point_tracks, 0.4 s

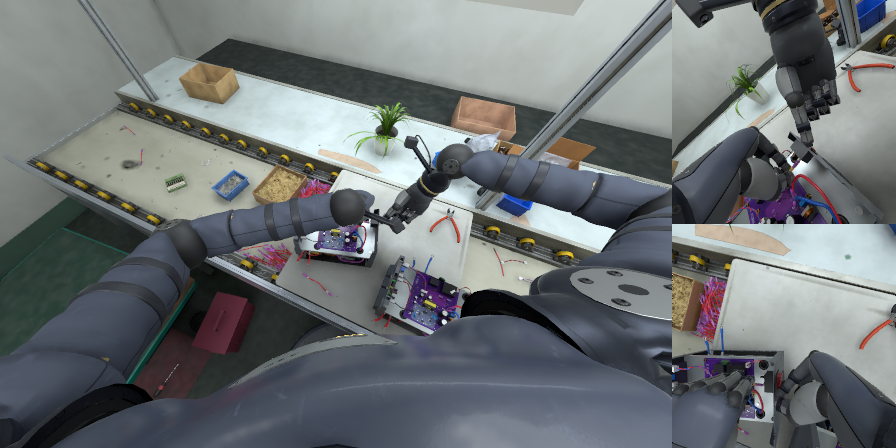R 133 -12 618, -70 68 21, 27 -1 96, 0, tips 15 40 124, 17 52 126, 7 44 68, -9 41 60, -21 40 55. L 70 -11 641, -2 50 87, -40 79 -47, 0, tips 15 -41 123, 16 -55 126, 7 -44 68, -10 -40 61, -21 -40 55. Base. Head -13 60. Camera 730, 0 -51 -86
0: (417.2, 187.8, 0.593)
1: (383.0, 218.7, 0.608)
2: (383.4, 218.8, 0.627)
3: (0.015, 0.040, 0.124)
4: (0.017, 0.052, 0.126)
5: (0.007, 0.044, 0.068)
6: (-0.009, 0.041, 0.060)
7: (-0.021, 0.040, 0.055)
10: (365.6, 193.4, 0.537)
11: (358.4, 221.9, 0.636)
12: (360.8, 216.5, 0.645)
13: (0.015, -0.041, 0.123)
14: (0.016, -0.055, 0.126)
15: (0.007, -0.044, 0.068)
16: (-0.010, -0.040, 0.061)
17: (-0.021, -0.040, 0.055)
base: (0.000, 0.000, 0.000)
head: (-0.229, 1.041)

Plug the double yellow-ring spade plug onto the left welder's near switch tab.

0: (416.4, 187.7, 0.592)
1: (382.2, 218.6, 0.608)
2: (382.7, 218.7, 0.627)
3: (0.015, 0.043, 0.123)
4: (0.017, 0.048, 0.124)
6: (-0.010, 0.041, 0.060)
10: (367.3, 193.8, 0.536)
11: (359.8, 222.2, 0.636)
12: (362.2, 216.8, 0.645)
13: (0.018, -0.065, 0.113)
14: (0.021, -0.030, 0.113)
15: (0.007, -0.044, 0.064)
16: (-0.010, -0.040, 0.058)
17: (-0.021, -0.041, 0.052)
